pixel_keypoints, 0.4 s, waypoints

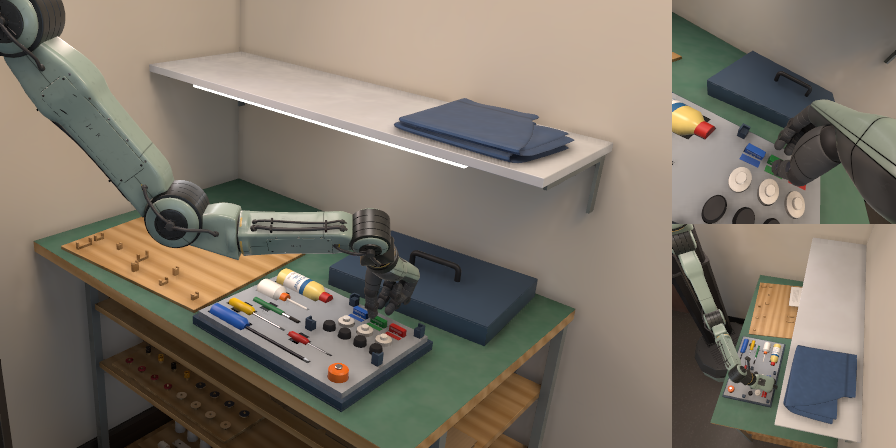R 89 171 1513, -18 85 49, 68 -25 69, 18, tips 19 38 149, 31 73 150, 8 76 150, -13 52 67. Base. Camera 1625, 6 -91 -40

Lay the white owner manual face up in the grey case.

R526510528508587525522577528t500500500i500501500m500499500r500497510 B500500500
